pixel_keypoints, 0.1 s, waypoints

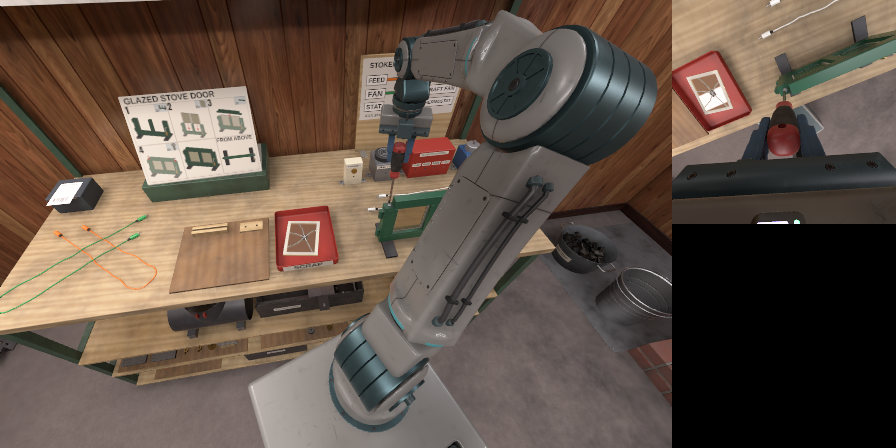R 157 -171 695, 1 65 76, 99 11 -10, 31. Base. Head -28 50. Camera 778, 0 -64 -77

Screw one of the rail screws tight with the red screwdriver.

R569333508552400503569400509 B500500500 E502500
